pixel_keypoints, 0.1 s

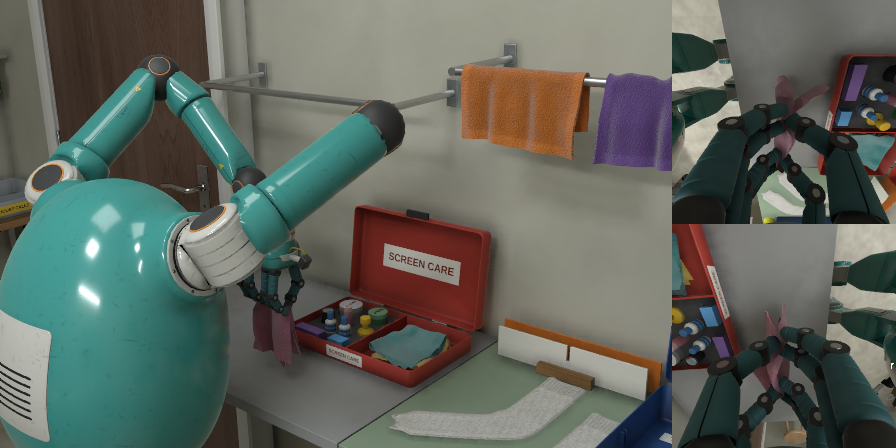R -107 166 1719, 1 95 32, -69 24 -68, 0, tips 0 -13 145, 12 4 146, -12 1 147. L -155 147 1772, 7 96 28, 70 -24 67, 0, tips 0 9 144, 12 -4 145, -12 -4 146. Base. Camera 846, -4 -95 -31

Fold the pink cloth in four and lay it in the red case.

R444538500450620500443624500t500522488i500485492m500481490 L418522499427602499420607499t500481490i500513494m500515492 B500500500
